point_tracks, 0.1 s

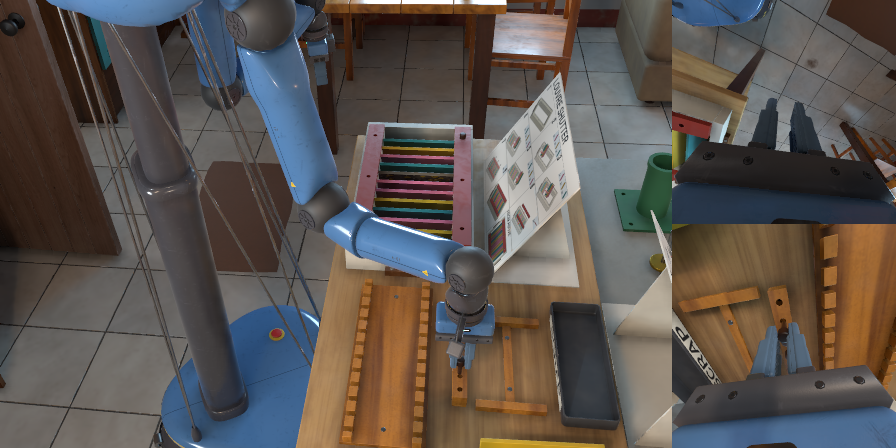R 223 239 1278, 5 75 66, -99 -5 13, 14. L -39 -391 1909, 11 71 69, -12 -68 72, 20. Base. Camera 1118, -6 -75 -66
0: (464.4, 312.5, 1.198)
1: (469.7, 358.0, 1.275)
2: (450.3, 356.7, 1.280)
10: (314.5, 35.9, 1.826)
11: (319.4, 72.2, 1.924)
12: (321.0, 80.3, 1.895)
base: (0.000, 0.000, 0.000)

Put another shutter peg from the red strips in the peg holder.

0: (465.3, 314.0, 1.200)
1: (466.5, 359.1, 1.278)
2: (455.1, 358.2, 1.281)
